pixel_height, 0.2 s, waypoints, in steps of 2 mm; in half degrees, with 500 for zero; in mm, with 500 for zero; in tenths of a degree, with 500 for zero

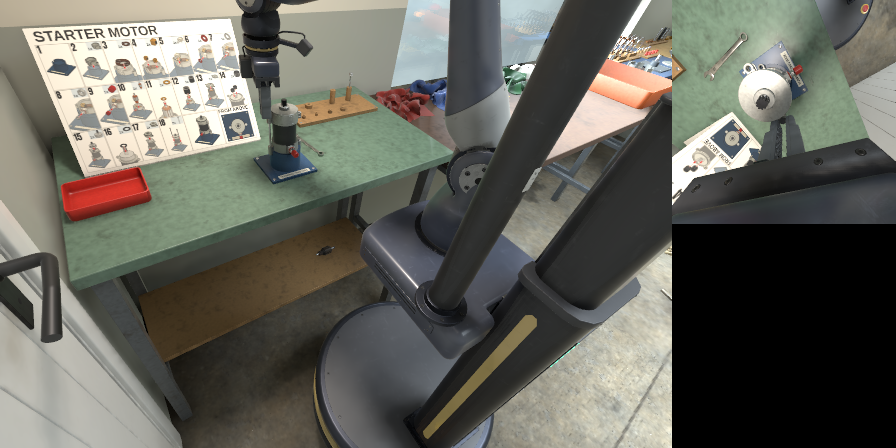R -124 347 712, 0 100 0, 31 -1 -95, 9. Base. Camera 1353, 6 69 72, 100 -9 0

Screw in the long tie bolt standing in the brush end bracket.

R265110503500523500497
